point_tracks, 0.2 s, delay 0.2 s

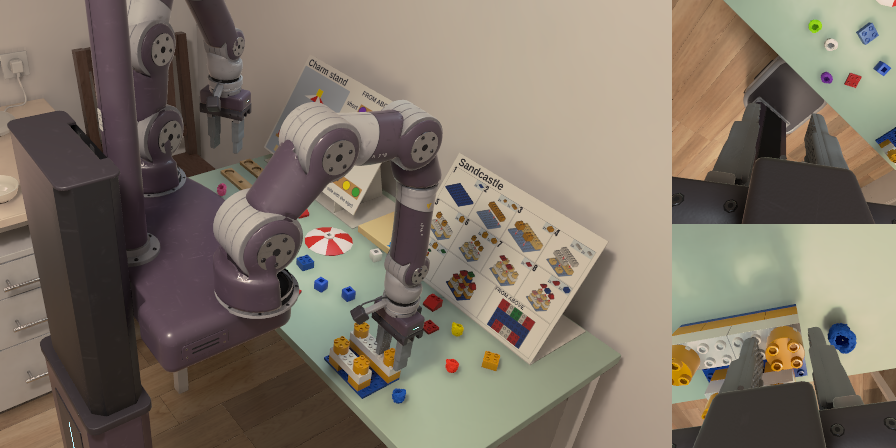R 109 258 1409, -8 83 55, 59 49 -64, 42. L -234 -172 1530, -7 82 57, 94 24 -23, 41. Base. Camera 1057, 7 -83 -56
0: (398.6, 307.4, 1.343)
1: (380.8, 344.8, 1.429)
2: (401.0, 363.7, 1.390)
10: (224.5, 90.3, 1.462)
11: (238.5, 145.5, 1.523)
12: (212.3, 139.4, 1.537)
base: (0.000, 0.000, 0.000)

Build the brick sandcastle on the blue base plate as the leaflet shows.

0: (399.4, 304.0, 1.338)
1: (381.5, 341.6, 1.424)
2: (401.6, 360.6, 1.384)
10: (224.4, 90.4, 1.462)
11: (238.5, 145.6, 1.523)
12: (212.3, 139.5, 1.537)
